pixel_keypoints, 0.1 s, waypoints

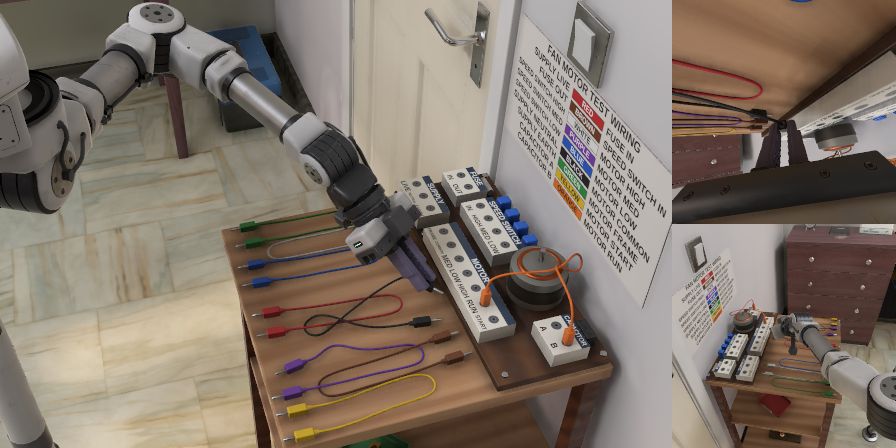R 128 80 1290, 61 78 16, 56 -56 60, 10. Base. Camera 1802, -1 -74 -68

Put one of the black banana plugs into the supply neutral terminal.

R547453487585562492593551486 B500500500
